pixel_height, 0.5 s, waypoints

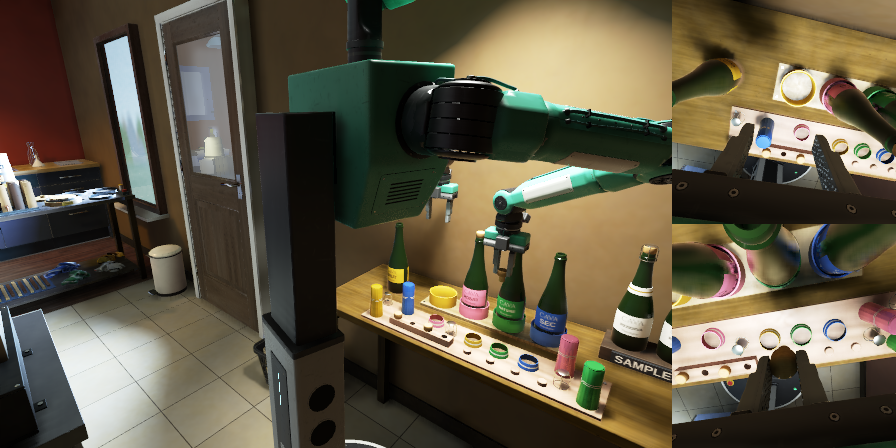R 474 463 1000, 0 100 1, 74 0 -67, 26. L 351 375 1264, 0 100 0, 76 0 -66, 61. Base. Camera 700, -1 30 96, 100 2 0

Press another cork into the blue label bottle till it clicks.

R544240326500500500474 L403215307499508501500 B500500500
